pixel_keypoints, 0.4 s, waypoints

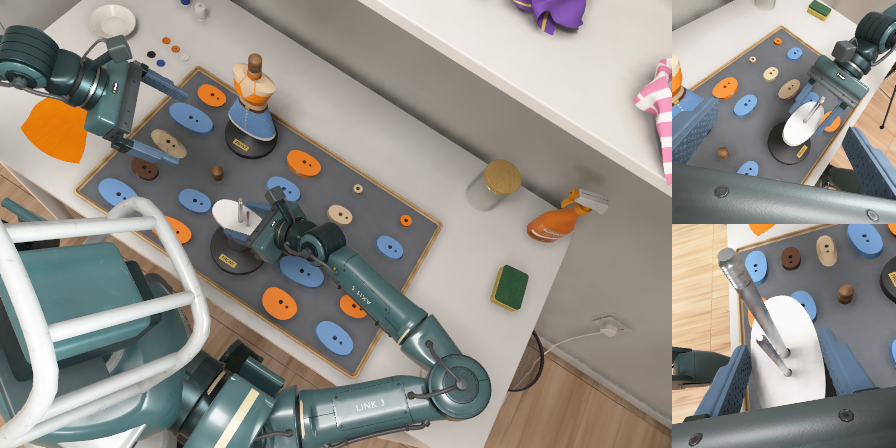R -180 -7 942, -76 -20 62, 52 -75 41, 59. L -253 -152 768, 66 28 69, -1 93 -37, 110. Base. Camera 1074, 18 -36 -92

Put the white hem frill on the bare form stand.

R445532578394533575416493570 L262300500 B500500500
